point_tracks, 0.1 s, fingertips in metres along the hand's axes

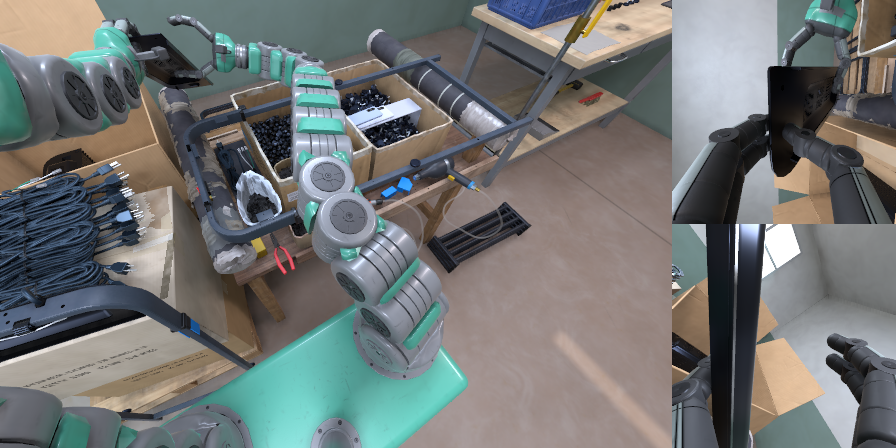R -424 -477 726, -96 -1 -28, 13 -90 -42, 102, tips 0 -67 145, 12 52 147, -12 52 147. L -417 -372 557, -27 -71 65, 3 67 74, 0, tips 0 6 143, 12 -7 146, -12 -7 147. Camera 1478, 0 -55 -84
0: (225.0, 53.1, 0.759)
1: (179.5, 70.8, 0.752)
2: (174.2, 17.2, 0.701)
3 thumb: (0.000, -0.067, 0.145)
4 index: (0.012, 0.052, 0.147)
5 middle: (-0.012, 0.052, 0.147)
10: (117.7, 60.4, 0.479)
11: (135.2, 47.6, 0.565)
12: (129.5, 36.2, 0.550)
13 thumb: (0.000, 0.006, 0.143)
14 index: (0.012, -0.007, 0.146)
15 middle: (-0.012, -0.007, 0.147)

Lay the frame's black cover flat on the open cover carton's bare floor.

0: (236.6, 52.5, 0.761)
1: (191.4, 70.4, 0.754)
2: (186.9, 16.5, 0.702)
3 thumb: (0.000, -0.066, 0.145)
4 index: (0.012, 0.053, 0.147)
5 middle: (-0.012, 0.054, 0.147)
10: (117.9, 60.7, 0.479)
11: (135.1, 47.4, 0.565)
12: (129.4, 36.1, 0.550)
13 thumb: (0.000, -0.028, 0.119)
14 index: (0.012, 0.024, 0.126)
15 middle: (-0.012, 0.026, 0.125)
